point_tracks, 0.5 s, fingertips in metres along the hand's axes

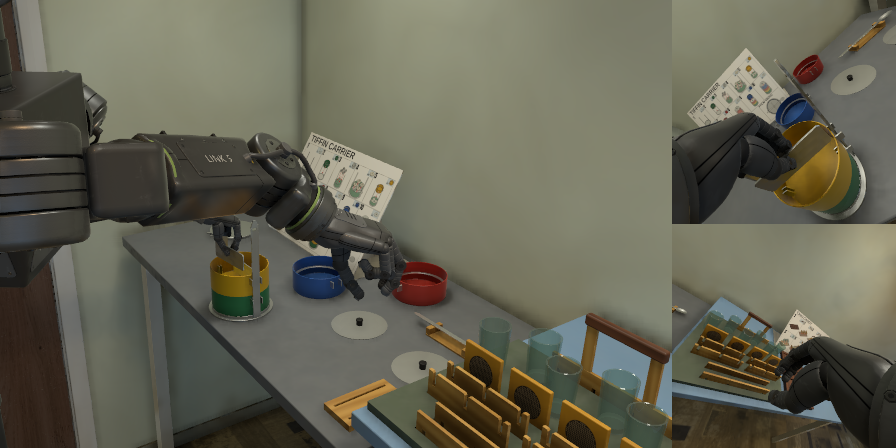R 42 76 870, 19 89 41, 96 -25 11, 19, tips 13 24 105, 20 55 106, 6 55 106, -8 33 56, -18 33 50. L -238 59 1613, 5 90 42, -80 29 -53, 0, tips 14 -35 104, 20 -45 105, 7 -44 105, -8 -35 47, -18 -35 43. Base. Camera 820, 2 -93 -38
0: (352.4, 195.1, 0.821)
1: (354.7, 290.4, 0.868)
2: (385.5, 282.0, 0.872)
3 thumb: (0.013, 0.024, 0.105)
4 index: (0.020, 0.055, 0.106)
5 middle: (0.006, 0.055, 0.106)
6 ring: (-0.008, 0.033, 0.056)
7 little: (-0.018, 0.033, 0.050)
10: (221.4, 199.8, 1.563)
11: (223.9, 250.8, 1.608)
12: (231.8, 248.0, 1.619)
13 thumb: (0.014, -0.035, 0.104)
14 index: (0.020, -0.045, 0.105)
15 middle: (0.007, -0.044, 0.105)
16 ring: (-0.008, -0.035, 0.047)
17 little: (-0.018, -0.035, 0.043)
base: (0.000, 0.000, 0.000)

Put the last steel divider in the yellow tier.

0: (351.7, 194.9, 0.821)
1: (354.2, 290.2, 0.867)
2: (384.8, 281.9, 0.872)
10: (223.1, 199.3, 1.565)
11: (225.7, 250.2, 1.611)
12: (233.5, 247.3, 1.622)
13 thumb: (0.016, -0.056, 0.094)
14 index: (0.018, -0.036, 0.101)
15 middle: (0.004, -0.034, 0.099)
16 ring: (-0.008, -0.034, 0.048)
17 little: (-0.018, -0.035, 0.042)
